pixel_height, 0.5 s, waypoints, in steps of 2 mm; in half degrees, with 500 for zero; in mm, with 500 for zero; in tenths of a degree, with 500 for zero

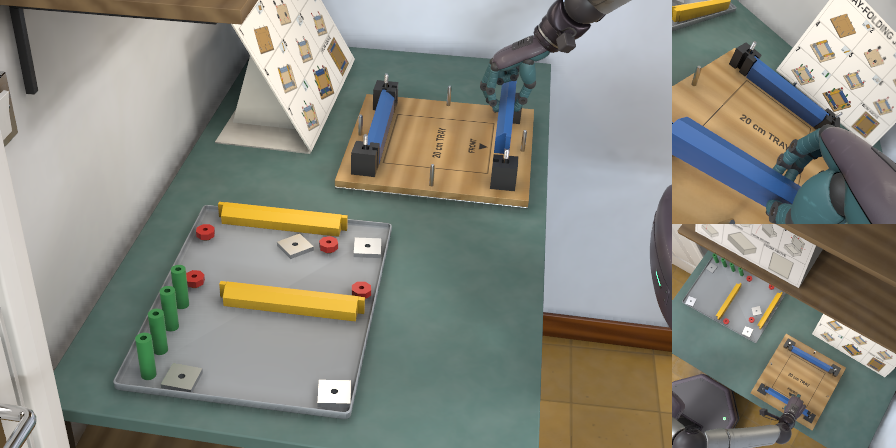R 320 852 1627, -2 100 -1, -98 -1 21, 21, tips 14 29 124, 24 64 126, 7 65 125, -10 43 56, -22 42 51. Base. Camera 1755, 0 57 82, 100 0 0

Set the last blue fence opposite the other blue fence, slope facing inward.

R505108447498500500485t503527490i497483494m499487495r500500500l501499501 B500500500
